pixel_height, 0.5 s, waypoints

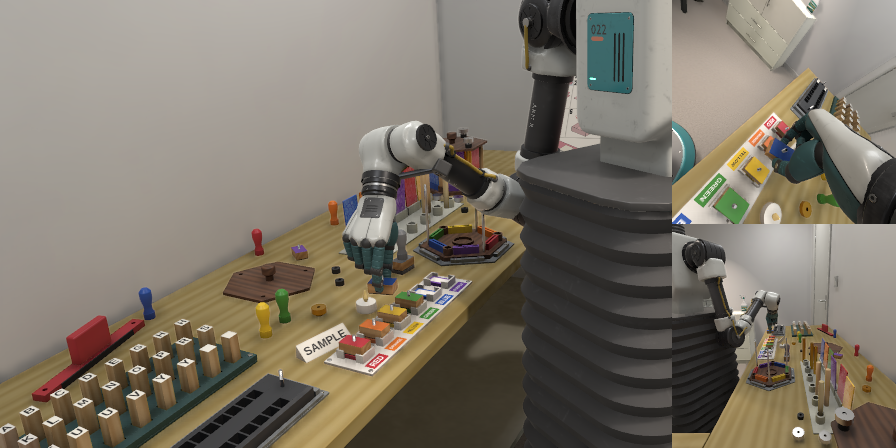R 32 450 1034, -1 100 -1, -38 -1 -93, 11, tips 15 29 124, 15 66 125, 6 45 63, -10 42 56, -22 42 51. Base. Camera 546, -3 32 95, 99 10 0

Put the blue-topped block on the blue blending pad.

R382279096500500500489t502520494i503480494m500499501r500500500l500500500 B431496382
